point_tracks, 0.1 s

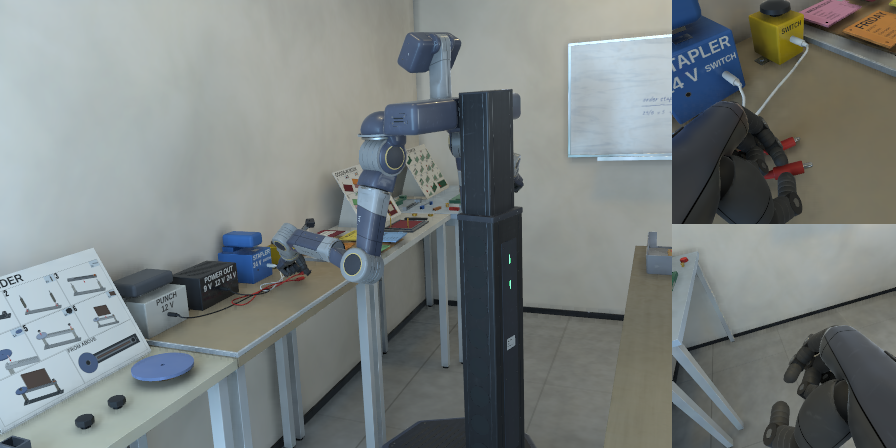R 660 -139 2578, -31 60 74, 85 -16 49, 10, tips 17 29 106, 18 65 108, 6 43 74, -10 40 66, -21 39 59. L -102 166 2116, 49 73 48, 59 13 -80, 1, tips 18 -34 106, 19 -55 108, 6 -43 68, -10 -40 59, -21 -40 54. Base. Camera 610, -7 -98 -20
0: (516.0, 168.2, 2.489)
1: (497.7, 188.6, 2.570)
2: (503.1, 187.5, 2.585)
3: (0.017, 0.029, 0.106)
4: (0.018, 0.065, 0.108)
5: (0.006, 0.043, 0.074)
6: (-0.010, 0.040, 0.066)
7: (-0.021, 0.039, 0.059)
10: (284.4, 247.7, 2.059)
11: (305.6, 274.3, 2.108)
12: (302.2, 273.1, 2.125)
13: (0.018, -0.034, 0.106)
14: (0.019, -0.055, 0.108)
15: (0.006, -0.043, 0.068)
16: (-0.010, -0.040, 0.059)
17: (-0.021, -0.040, 0.054)
base: (0.000, 0.000, 0.000)

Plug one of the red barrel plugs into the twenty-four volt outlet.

0: (515.9, 168.2, 2.489)
1: (497.7, 188.6, 2.570)
2: (503.1, 187.6, 2.585)
5: (0.006, 0.044, 0.074)
7: (-0.021, 0.039, 0.060)
10: (282.5, 241.6, 2.035)
11: (301.3, 267.8, 2.098)
12: (296.8, 267.0, 2.110)
13: (0.018, -0.037, 0.105)
14: (0.019, -0.052, 0.106)
15: (0.006, -0.044, 0.066)
16: (-0.010, -0.041, 0.059)
17: (-0.021, -0.041, 0.053)
